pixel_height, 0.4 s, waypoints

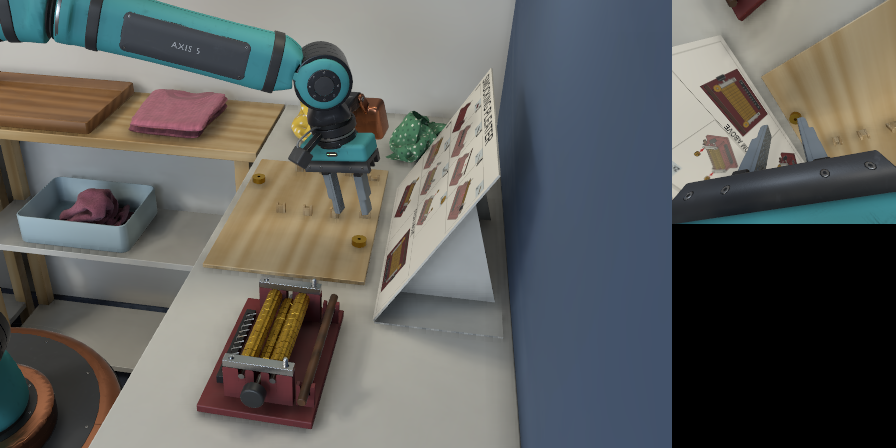R 39 581 1014, 23 97 0, -88 21 42, 38. Camera 688, 1 52 85, 100 -2 0

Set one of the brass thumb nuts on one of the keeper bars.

R359210079496474524500
